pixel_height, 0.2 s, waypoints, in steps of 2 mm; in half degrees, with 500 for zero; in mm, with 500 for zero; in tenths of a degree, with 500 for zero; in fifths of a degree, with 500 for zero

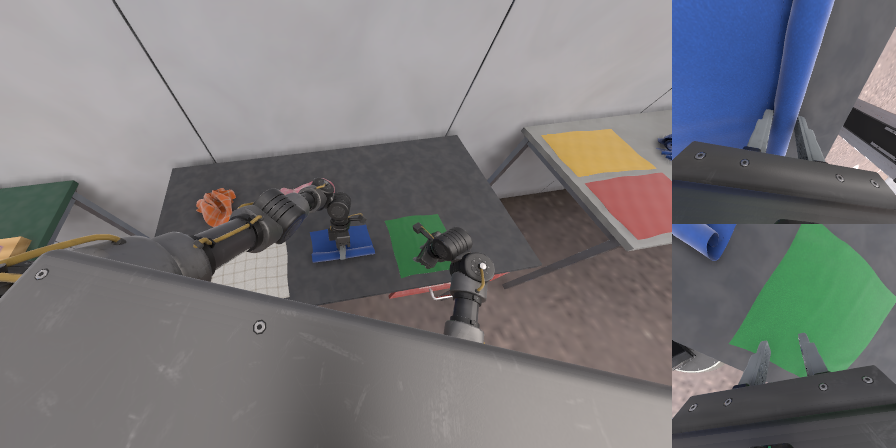R 302 750 309, -5 96 26, 58 -19 80, 40. L 23 798 334, 5 91 -41, 14 -41 -90, 31. Base. Head 12 60. Camera 1623, 0 87 50, 100 0 0

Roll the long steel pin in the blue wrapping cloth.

R419253437 L341251412500500500494 B500500500
